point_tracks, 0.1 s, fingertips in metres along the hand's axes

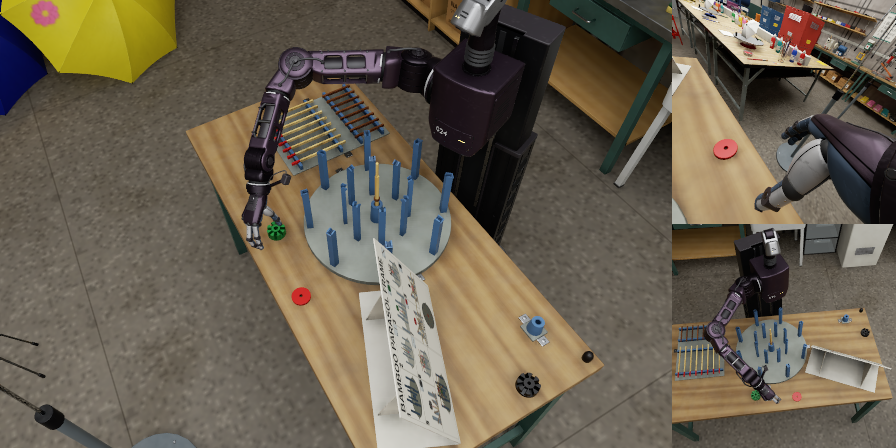R -180 27 1437, 34 69 64, -54 70 -47, 75, tips 13 -5 104, 20 83 105, 5 83 105, -9 34 56, -18 33 50. Base. Camera 1310, -6 -58 -81
0: (248.0, 200.9, 1.360)
1: (278.2, 220.7, 1.459)
2: (256.9, 245.8, 1.415)
3 thumb: (0.013, -0.005, 0.104)
4 index: (0.020, 0.083, 0.105)
5 middle: (0.005, 0.083, 0.105)
6 ring: (-0.009, 0.034, 0.056)
7 little: (-0.018, 0.033, 0.050)
base: (0.000, 0.000, 0.000)

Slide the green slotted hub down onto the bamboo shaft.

0: (249.6, 194.8, 1.404)
1: (280.0, 215.6, 1.499)
2: (257.7, 239.0, 1.457)
6 ring: (-0.009, 0.034, 0.055)
7 little: (-0.018, 0.032, 0.050)
